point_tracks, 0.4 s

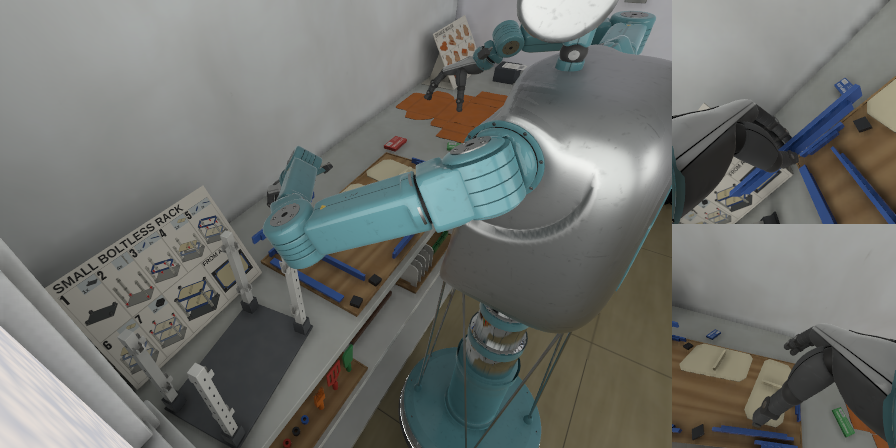R 317 -361 1125, -27 86 44, -61 -50 61, 96, tips 15 -12 123, 21 106 124, 4 106 125. L -140 -28 1064, 5 78 62, 81 33 -49, 10, tips 15 -33 125, 21 -59 125, 4 -59 126. Base. Camera 835, -6 -76 -65
0: (459.2, 57.7, 1.073)
1: (458.4, 106.6, 1.090)
2: (427.5, 94.5, 1.161)
3: (0.015, -0.012, 0.123)
4: (0.021, 0.106, 0.124)
5: (0.004, 0.106, 0.125)
10: (278.5, 176.0, 0.989)
11: (288.9, 214.8, 1.056)
12: (280.8, 211.3, 1.071)
13: (0.015, -0.033, 0.125)
14: (0.021, -0.059, 0.125)
15: (0.004, -0.059, 0.126)
base: (0.000, 0.000, 0.000)

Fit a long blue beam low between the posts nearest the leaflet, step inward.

0: (459.2, 57.7, 1.073)
1: (458.4, 106.6, 1.090)
2: (427.5, 94.6, 1.161)
10: (243.7, 184.5, 0.949)
11: (253.5, 226.6, 1.006)
12: (248.4, 224.3, 1.017)
13: (0.015, -0.045, 0.122)
14: (0.020, -0.053, 0.124)
15: (0.004, -0.054, 0.123)
